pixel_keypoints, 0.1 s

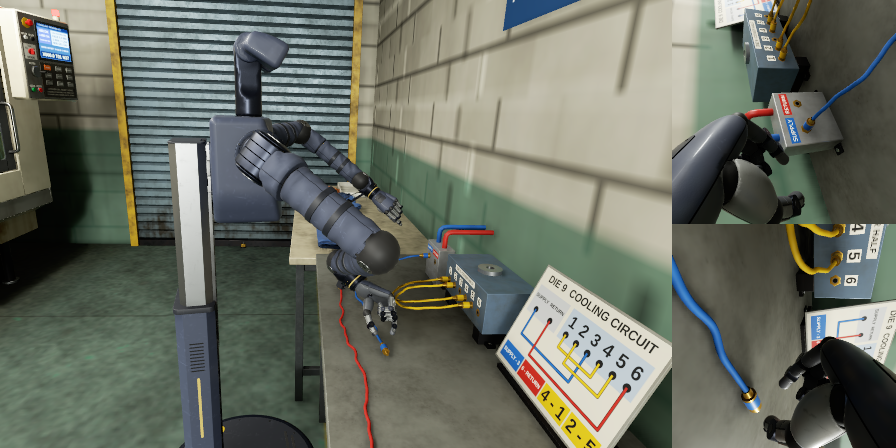R 126 282 1082, 8 86 -50, 99 0 15, 19, tips 15 23 124, 15 71 126, 6 43 74, -10 40 66, -21 39 59. L 244 -10 1636, 63 66 41, -32 -26 91, 19, tips 15 -23 124, 15 -71 125, 7 -44 74, -10 -41 66, -22 -40 59. Base. Camera 1459, 3 -96 -27

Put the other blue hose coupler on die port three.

R540594501537658501554657501t500500500i500501500m500500500r500500499l501500499 L542464500t500500500i500500500m500500500r500500500l500500500 B500500500
